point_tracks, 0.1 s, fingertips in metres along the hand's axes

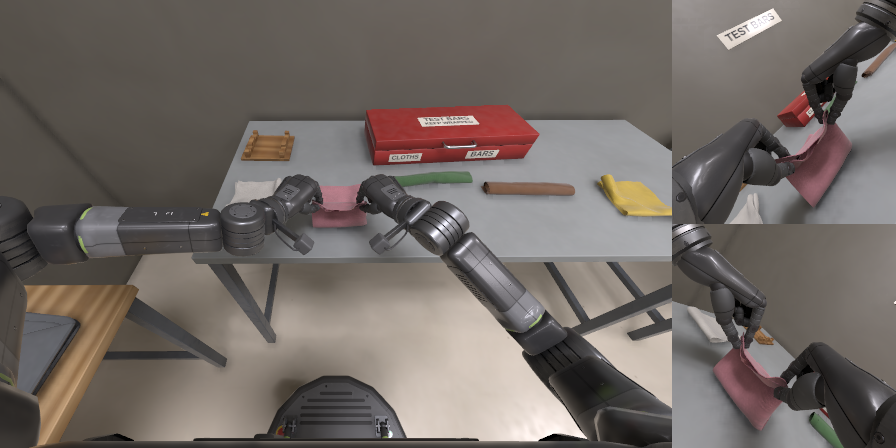R 62 -49 605, -28 17 95, -42 -91 4, 0, tips 15 39 125, 17 53 126, 6 45 63, -10 43 56, -22 42 51. L -46 -49 605, 27 17 95, -41 91 -4, 0, tips 16 -39 125, 18 -53 126, 6 -45 63, -10 -43 56, -22 -42 51. Base. Head 0 49. Camera 1397, 0 -64 -77
0: (383.8, 187.7, 0.492)
1: (362.5, 206.5, 0.605)
2: (359.0, 199.0, 0.606)
3 thumb: (0.015, 0.039, 0.125)
4 index: (0.017, 0.053, 0.126)
5 middle: (0.006, 0.045, 0.063)
6 ring: (-0.010, 0.043, 0.056)
7 little: (-0.022, 0.042, 0.051)
10: (295.1, 188.0, 0.491)
11: (314.3, 206.6, 0.604)
12: (317.7, 199.1, 0.605)
13 thumb: (0.016, -0.039, 0.125)
14 index: (0.018, -0.053, 0.126)
15 middle: (0.006, -0.045, 0.063)
16 ring: (-0.010, -0.043, 0.056)
17 little: (-0.022, -0.042, 0.051)
base: (0.000, 0.000, 0.000)
head: (0.000, 0.849)

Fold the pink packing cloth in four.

0: (379.7, 172.0, 0.504)
1: (362.1, 198.1, 0.615)
2: (358.3, 191.0, 0.618)
3 thumb: (0.017, 0.060, 0.117)
4 index: (0.020, 0.032, 0.117)
6 ring: (-0.010, 0.042, 0.057)
7 little: (-0.021, 0.041, 0.052)
10: (298.8, 172.4, 0.503)
11: (314.4, 198.4, 0.614)
12: (318.1, 191.4, 0.617)
13 thumb: (0.017, -0.060, 0.117)
14 index: (0.020, -0.032, 0.117)
16 ring: (-0.011, -0.042, 0.056)
17 little: (-0.021, -0.042, 0.051)
